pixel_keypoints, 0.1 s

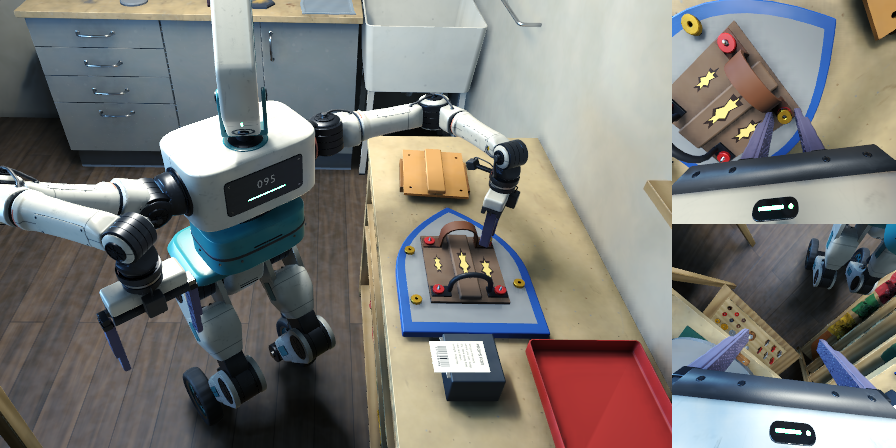R -314 214 991, -2 75 66, 79 -39 47, 128. L 398 32 1438, -2 75 67, 48 -58 66, 39. Base. Camera 1829, 2 -75 -66

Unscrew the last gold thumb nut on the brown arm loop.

L659465502653508502646528502 B500500500
